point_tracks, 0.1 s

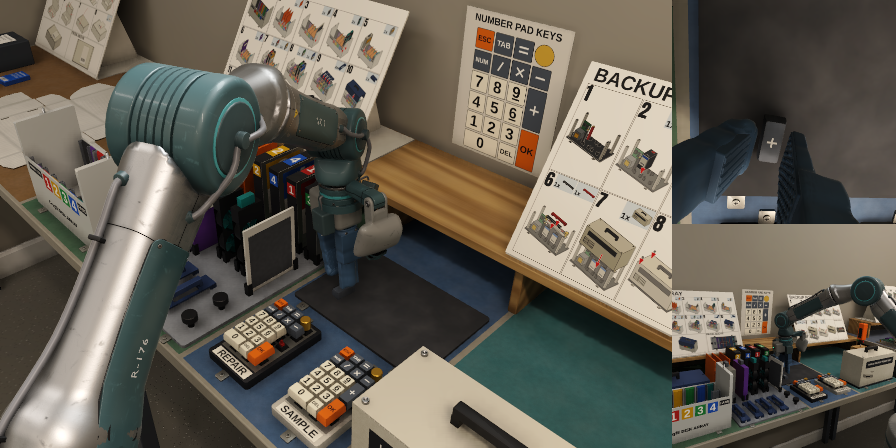R 18 87 1036, 7 88 48, 55 36 -75, 21. Base. Camera 699, 0 -82 -57
0: (340.9, 211.0, 0.979)
1: (338.8, 271.1, 1.052)
2: (353.1, 281.9, 1.021)
base: (0.000, 0.000, 0.000)

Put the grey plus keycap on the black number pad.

0: (340.3, 212.5, 0.980)
1: (338.1, 272.6, 1.052)
2: (353.6, 282.8, 1.023)
